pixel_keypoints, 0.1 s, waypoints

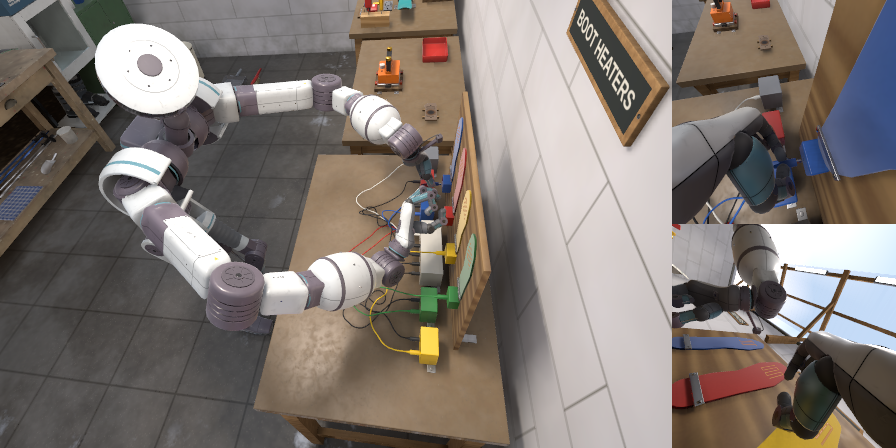R 309 -59 1045, 93 -35 -4, -36 -92 -15, 11, tips 24 36 134, 26 80 135, 9 55 93. L 346 -141 1322, 46 81 37, -8 46 -89, 0, tips 25 -42 133, 27 -68 136, 9 -56 78. Base. Camera 1127, -11 -62 -78

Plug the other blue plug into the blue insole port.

R567490499608475500604460500t500500500i500500501m500500499 L584398498596442498595439498t501494497i501505497m500500500 B500500500
